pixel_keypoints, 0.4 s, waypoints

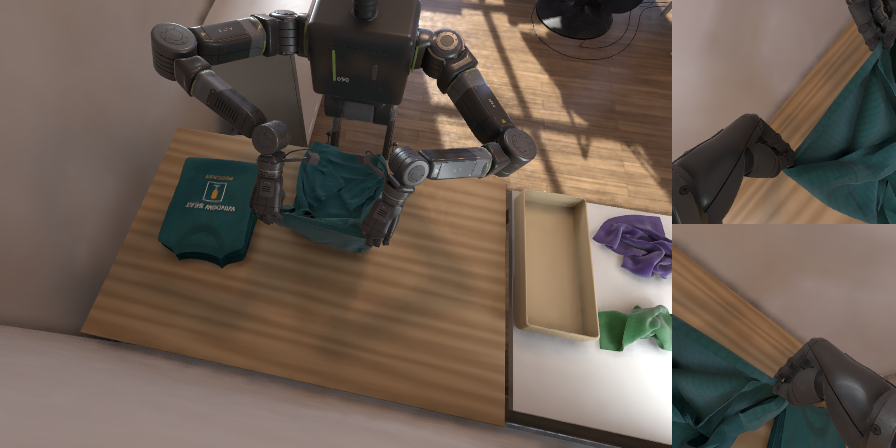R -155 -20 922, 0 43 90, -21 88 -42, 0, tips 15 36 125, 21 50 126, 2 50 127, -13 47 122, -28 49 109. L 89 28 899, -1 43 91, 53 -76 36, 0, tips 15 -42 125, 22 -49 125, 3 -50 126, -13 -47 122, -28 -49 110. Base. Camera 1070, -1 -40 -92

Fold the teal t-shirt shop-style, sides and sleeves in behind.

R434452500443482500441492500t505540480i497478489m504486492r500500500l500500500 L538482500535509500531518500t505463480i496521489m502510495r500499500l500500500 B536500500
